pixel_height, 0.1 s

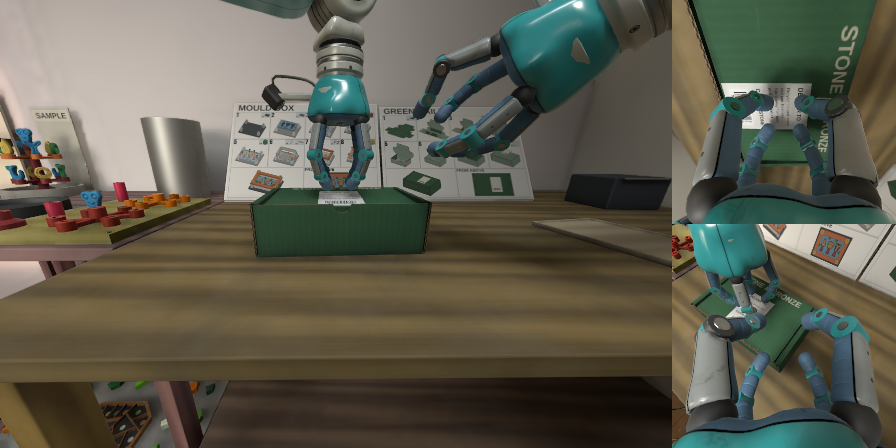R 122 -28 279, -53 51 68, 77 62 15, 50, tips 0 -32 123, 31 0 123, 0 32 123, -31 0 123. L 4 35 332, 0 100 0, -73 -1 68, 32, tips 0 23 123, 23 0 124, 0 -22 123, -23 0 123. Base. Head 0 17. Camera 125, 0 30 96, 100 0 0

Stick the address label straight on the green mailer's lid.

R441129153500500500499t500500500i500500500m500500500r500500500 L337185082500499500501t500500500i500500500m500500500r500500500 B500500500
